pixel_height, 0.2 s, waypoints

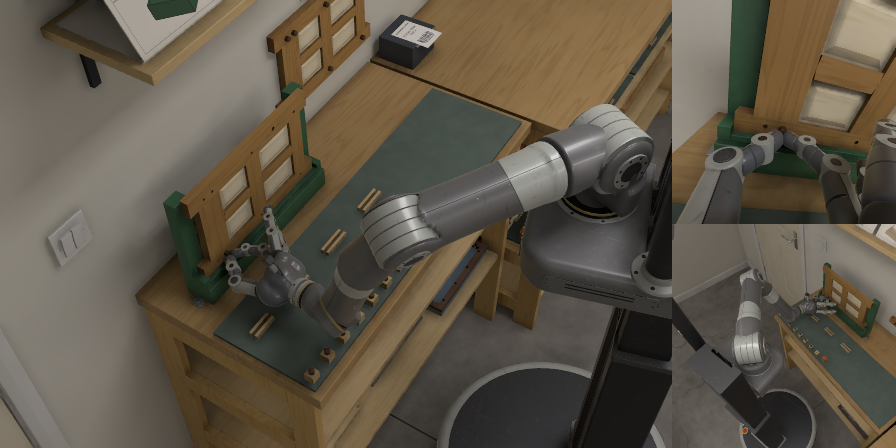R -280 1430 1183, -77 13 62, 60 -19 78, 0, tips 0 -13 176, 30 118 163, 0 7 178, -30 112 167. Base. Camera 1505, -4 75 66, 100 5 0

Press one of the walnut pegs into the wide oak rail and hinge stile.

R246260078495500495505t500494500i500502498m500507500r500503498
